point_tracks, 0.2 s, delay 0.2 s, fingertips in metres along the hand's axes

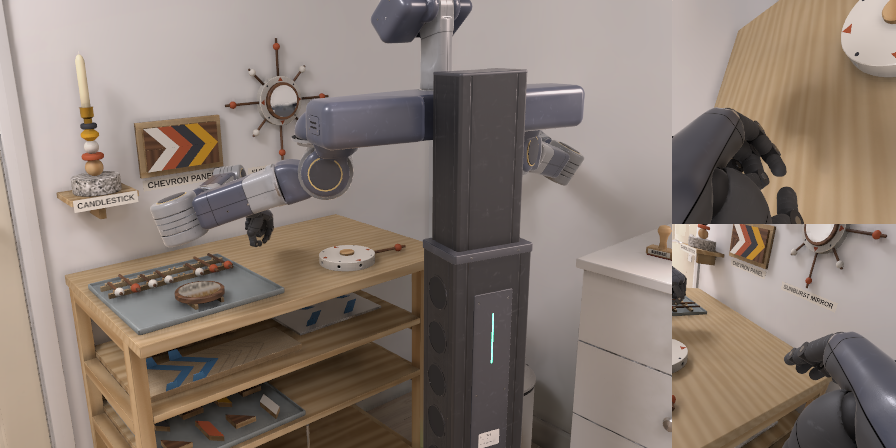R 357 -144 1909, -50 87 -5, -85 -47 23, 96, tips 15 -12 123, 21 106 124, 4 106 125, -13 107 122, -28 104 102. L -197 57 1707, -3 94 35, -41 30 -86, 3, tips 18 -34 107, 18 -60 108, 7 -44 74, -10 -40 66, -22 -39 59. Base. Camera 580, -3 -96 -27
0: (476.5, 138.8, 1.914)
1: (474.4, 183.0, 1.895)
2: (439.1, 164.9, 1.922)
3 thumb: (0.015, -0.012, 0.123)
4 index: (0.021, 0.106, 0.124)
5 middle: (0.004, 0.106, 0.125)
6 ring: (-0.013, 0.107, 0.122)
7 little: (-0.028, 0.104, 0.102)
10: (259.7, 201.3, 1.665)
11: (257.8, 246.1, 1.697)
12: (262.4, 243.2, 1.717)
13 thumb: (0.018, -0.034, 0.107)
14 index: (0.018, -0.060, 0.108)
15 middle: (0.007, -0.044, 0.074)
16 ring: (-0.010, -0.040, 0.066)
17 little: (-0.022, -0.039, 0.059)
base: (0.000, 0.000, 0.000)

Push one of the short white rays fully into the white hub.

0: (476.4, 138.8, 1.915)
1: (474.3, 183.0, 1.895)
2: (439.0, 165.0, 1.922)
10: (212.8, 208.5, 1.633)
11: (212.0, 252.9, 1.672)
12: (219.3, 250.2, 1.688)
17 little: (-0.022, -0.040, 0.059)
